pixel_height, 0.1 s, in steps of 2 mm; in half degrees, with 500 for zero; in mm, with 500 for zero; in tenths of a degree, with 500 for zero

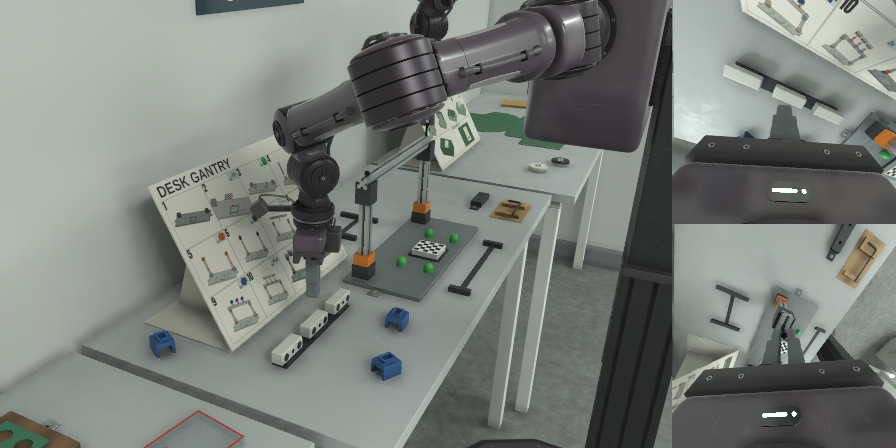R 216 356 1477, 5 100 -1, 100 -5 5, 9. L -29 526 969, 1 100 0, 13 0 99, 0. Base. Camera 1399, 1 39 92, 100 -2 0

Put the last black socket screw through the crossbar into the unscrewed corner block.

R426122517500500499491 L312288436 B500500500
